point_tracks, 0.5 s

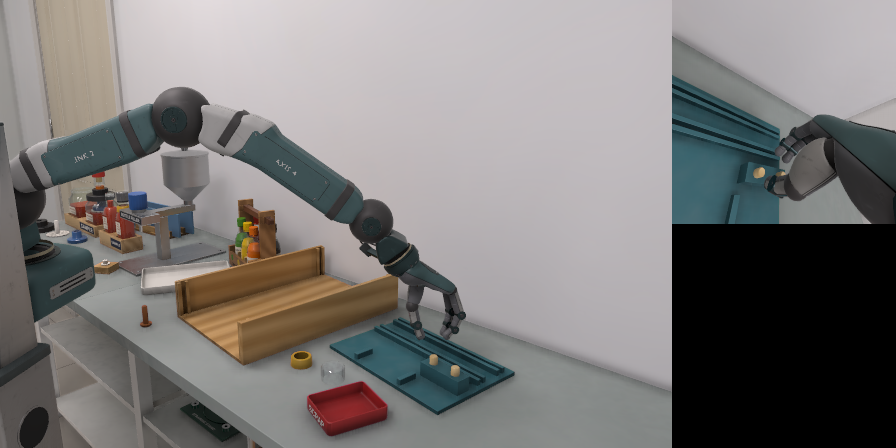R 175 193 1025, 3 99 13, 99 -5 14, 30, tips 16 24 125, 24 69 125, 7 69 125. Base. Camera 555, 0 -97 -26
0: (431.8, 264.8, 1.010)
1: (418.7, 331.2, 1.022)
2: (445.6, 329.1, 1.029)
3: (0.016, 0.024, 0.125)
4: (0.024, 0.069, 0.125)
5: (0.007, 0.069, 0.125)
base: (0.000, 0.000, 0.000)

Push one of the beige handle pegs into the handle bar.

0: (431.7, 269.8, 1.013)
1: (418.7, 336.0, 1.024)
2: (445.6, 333.9, 1.031)
3: (0.015, 0.024, 0.125)
4: (0.024, 0.070, 0.125)
5: (0.007, 0.070, 0.125)
